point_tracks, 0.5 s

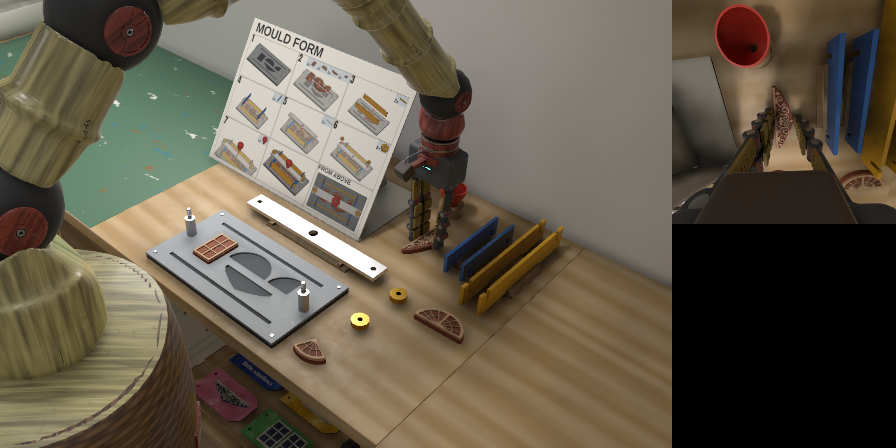R 167 17 1325, -2 80 60, 69 44 -57, 32. Base. Camera 834, 1 -80 -60
0: (434.6, 176.1, 1.253)
1: (417.4, 225.9, 1.339)
2: (439.3, 238.9, 1.310)
base: (0.000, 0.000, 0.000)

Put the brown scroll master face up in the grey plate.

0: (412.0, 164.3, 1.195)
1: (399.0, 216.4, 1.284)
2: (414.7, 231.0, 1.251)
